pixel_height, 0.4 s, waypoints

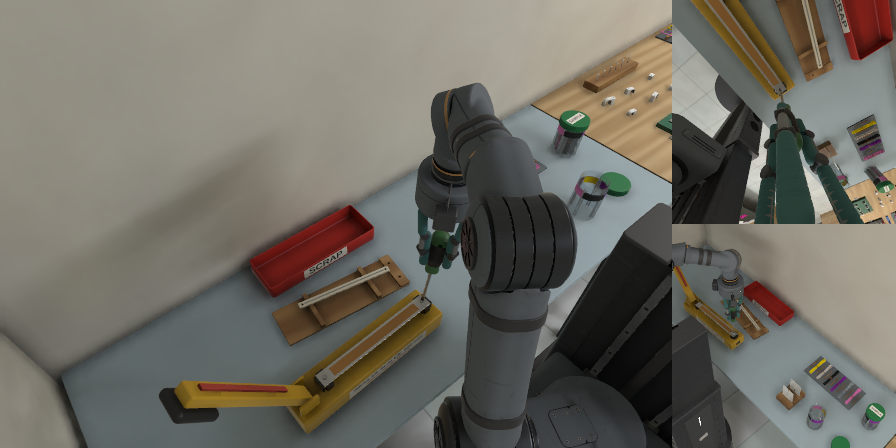R 153 694 534, 0 100 1, -72 0 70, 31. Base. Camera 924, -3 75 66, 100 4 0

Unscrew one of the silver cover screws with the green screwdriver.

R436250239500500500489 B500500500
